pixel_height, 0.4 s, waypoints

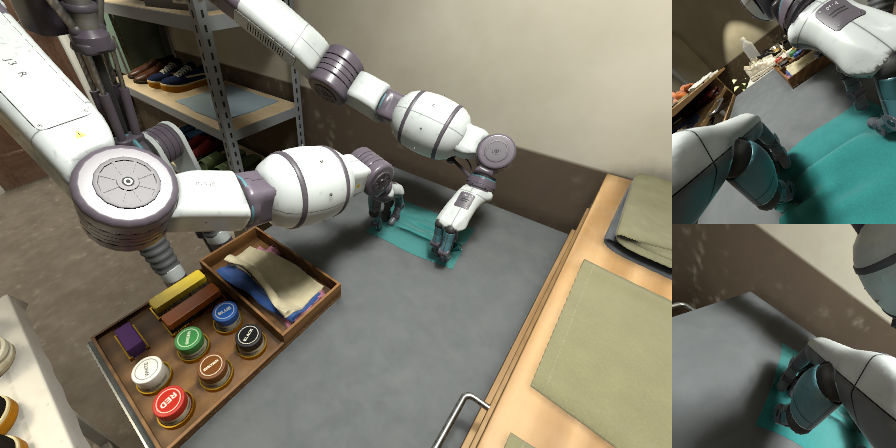R 123 584 708, 0 100 0, 66 0 75, 20, tips 21 38 153, 30 79 155, 6 78 154. L 270 585 600, 0 100 -2, 65 1 76, 21, tips 21 -37 153, 30 -78 155, 6 -78 154. Base. Camera 606, -1 64 77, 100 2 0

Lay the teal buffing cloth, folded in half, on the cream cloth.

R377225020500499500501t500500500i500501500m500500500 L440252020500500501501t502500501i500500500m500500500 B500500500
